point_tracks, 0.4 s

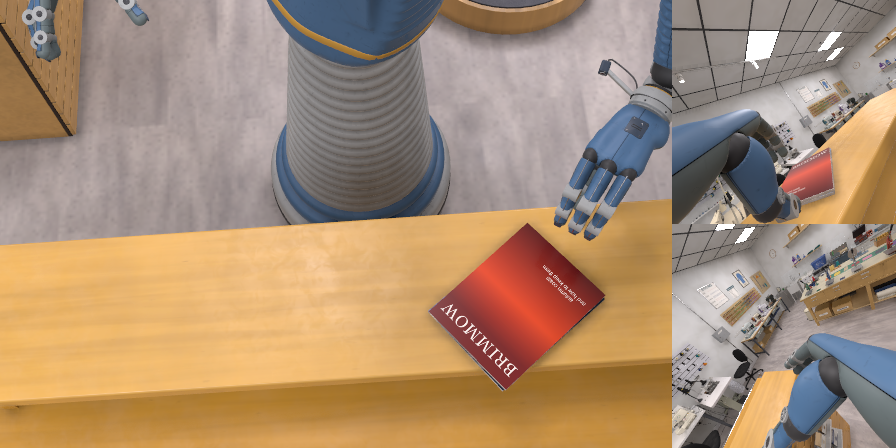R -440 -346 1718, 31 95 8, -95 30 12, 154, tips 26 -17 196, 37 167 198, 7 168 200, -22 168 194. L 448 -28 1801, -35 81 47, 44 -31 84, 82, tips 26 -20 198, 37 -127 200, 7 -128 199, -22 -128 194. Camera 1778, -5 -38 -92
0: (67.2, -35.2, 1.709)
1: (133.9, 13.9, 1.707)
2: (45.2, 45.2, 1.728)
3: (0.026, -0.017, 0.196)
4: (0.037, 0.167, 0.198)
5: (0.007, 0.168, 0.200)
6: (-0.022, 0.168, 0.194)
10: (604.6, 154.1, 1.744)
11: (580.0, 200.4, 1.844)
12: (567.5, 216.2, 1.758)
13: (0.026, -0.020, 0.198)
14: (0.037, -0.127, 0.200)
15: (0.007, -0.128, 0.199)
16: (-0.022, -0.128, 0.194)

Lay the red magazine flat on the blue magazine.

0: (67.2, -34.9, 1.709)
1: (133.9, 14.2, 1.707)
2: (45.2, 45.5, 1.729)
10: (616.4, 132.7, 1.700)
11: (589.5, 182.3, 1.797)
12: (577.9, 196.0, 1.712)
13: (0.026, -0.021, 0.198)
14: (0.037, -0.128, 0.200)
16: (-0.022, -0.129, 0.194)
